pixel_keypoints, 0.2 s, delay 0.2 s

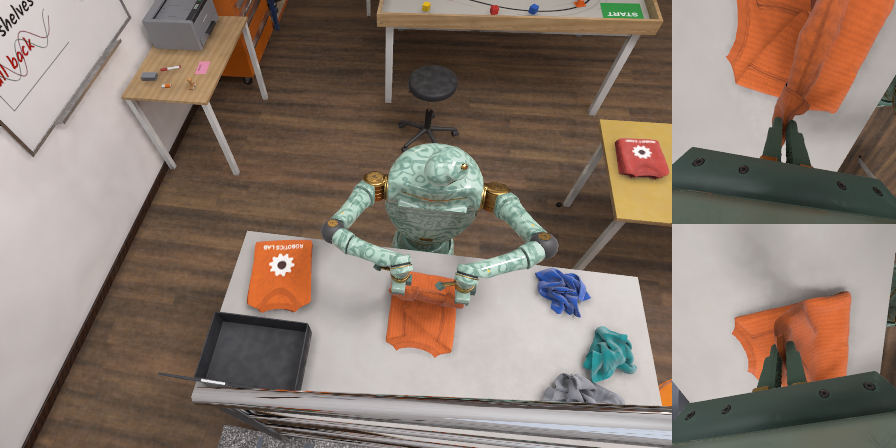R 241 252 1662, 9 54 83, 18 -83 52, 8. L 457 278 1612, 9 53 84, 17 -84 51, 7. Base. Camera 1766, -9 -53 -85

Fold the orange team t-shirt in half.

R559597511559616515560610511 L622614511618625510617631514 B500500500
